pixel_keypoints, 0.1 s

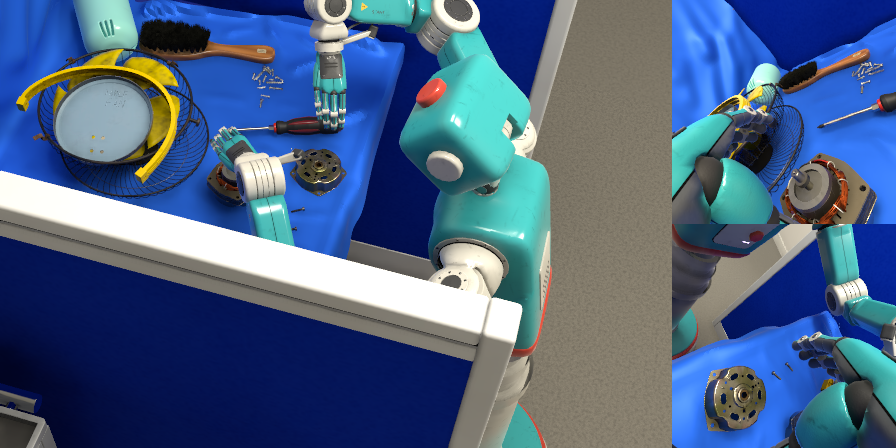R 1 -190 1773, -1 57 82, 6 82 -57, 63, tips 10 -18 75, 14 79 76, 2 80 77, -9 80 74, -19 77 60. L -138 -101 1740, 5 21 98, 58 79 -20, 63, tips 10 20 74, 14 -82 74, 3 -83 75, -8 -83 72, -19 -80 58. Camera 1457, 4 -58 -81

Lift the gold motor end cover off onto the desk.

R500241500t500499500m500500500r500500500l500500500 L392378475427438476394379478t499500500i500499500m500499500r500500500l500500500
